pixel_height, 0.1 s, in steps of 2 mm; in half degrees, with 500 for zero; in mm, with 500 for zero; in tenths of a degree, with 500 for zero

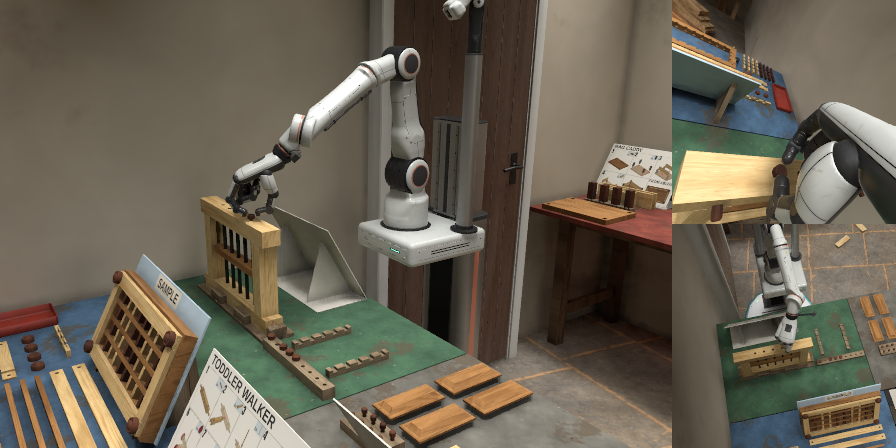R -250 499 1746, -9 100 1, -99 -9 -5, 9, tips 25 44 153, 25 86 157, 9 63 89, -14 59 80, -31 59 73. Base. Camera 1595, 0 29 96, 100 0 0

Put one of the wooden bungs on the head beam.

R250212552499500491504t500498500i499505499m500499506r500500504l501498503 B500500500
